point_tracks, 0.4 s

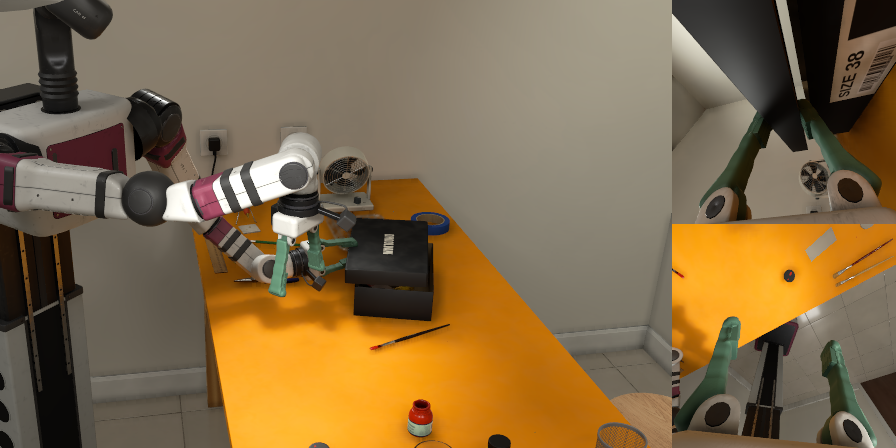R -64 86 1434, -3 91 40, -53 32 -78, 100. L 35 67 2067, 92 -18 35, 1 90 43, 31. Camera 1761, 3 -91 -40
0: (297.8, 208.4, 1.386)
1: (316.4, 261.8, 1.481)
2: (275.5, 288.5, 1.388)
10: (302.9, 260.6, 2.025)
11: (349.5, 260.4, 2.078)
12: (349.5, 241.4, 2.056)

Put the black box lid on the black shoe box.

0: (297.9, 208.6, 1.386)
1: (316.6, 262.0, 1.481)
2: (275.6, 288.8, 1.387)
10: (302.6, 268.4, 2.031)
11: (349.2, 266.7, 2.082)
12: (348.9, 248.8, 2.061)
